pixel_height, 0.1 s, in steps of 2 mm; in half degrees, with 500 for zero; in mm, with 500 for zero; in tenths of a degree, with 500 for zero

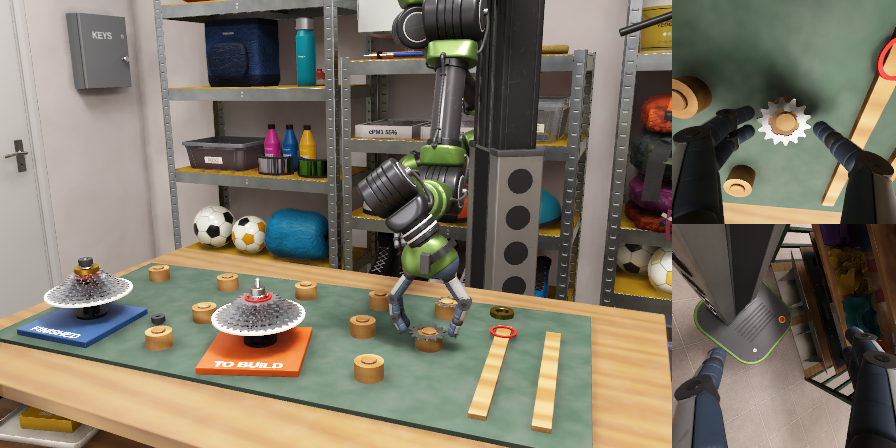R 219 508 1703, 8 82 -56, -58 -42 -70, 126, tips 0 -75 146, 12 74 147, -12 74 147. L 144 404 912, -1 100 0, 94 1 -35, 65, tips 0 42 145, 12 -40 147, -12 -40 147. Base. Camera 1352, 0 24 97, 100 2 0

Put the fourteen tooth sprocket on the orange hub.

R412247422i500500500m500500500 L427327471500500500501t500500500i500500500m500499500 B500500500
